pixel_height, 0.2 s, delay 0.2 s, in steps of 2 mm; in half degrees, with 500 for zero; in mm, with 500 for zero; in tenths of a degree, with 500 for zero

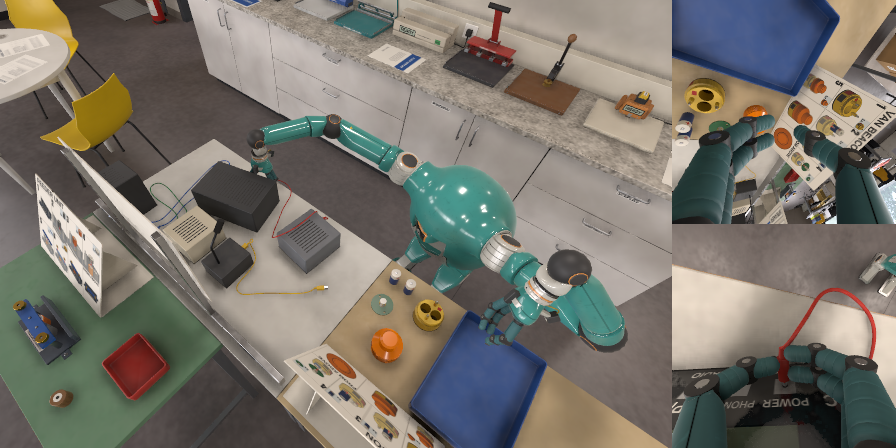R -269 1038 963, -1 100 -2, 91 0 -41, 5, tips 0 -13 129, 12 8 130, -12 11 130. L 384 773 256, -39 88 -27, -23 -37 -90, 20, tips 0 19 146, 12 -18 146, -12 -18 146. Base. Camera 1931, 2 81 59, 100 -3 0

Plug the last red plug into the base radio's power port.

R263184447500500500495t500505497i500496498m500496498 L489332579500500500501t500500499i500500500m500500500 B500500500
